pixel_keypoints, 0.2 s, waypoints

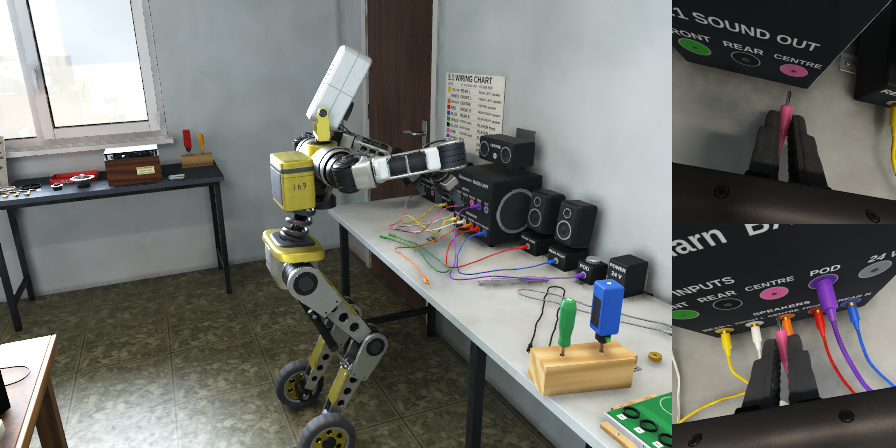R 435 -77 1867, 57 70 44, 33 29 -90, 8. L 379 -143 2332, 57 69 44, 33 30 -90, 9. Base. Camera 698, -4 -94 -33

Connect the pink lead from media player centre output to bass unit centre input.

R607428501622465499625466504 L572421501586451504585449499 B500500500
